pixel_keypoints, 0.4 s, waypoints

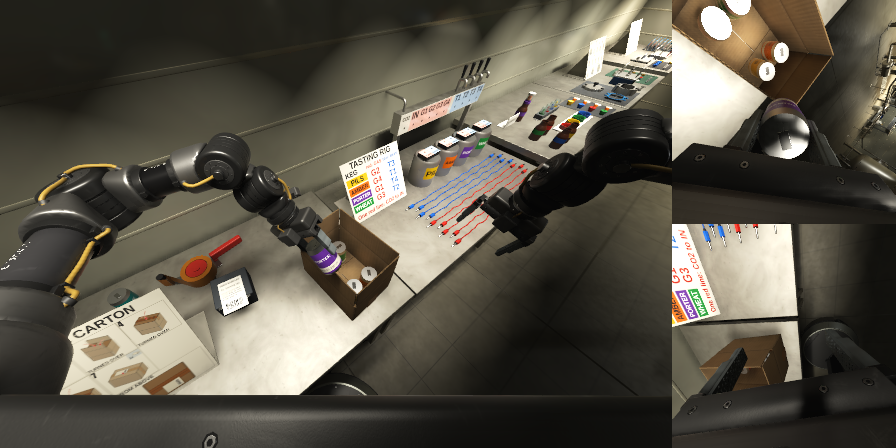R 369 25 570, -16 49 86, 66 70 -28, 110. L -37 65 555, 56 64 52, 77 -19 -61, 57. Base. Head 0 50. Camera 785, 0 -64 -77

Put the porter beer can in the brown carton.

R684474498621486500667543497 L507457550527503626502502572 E499500
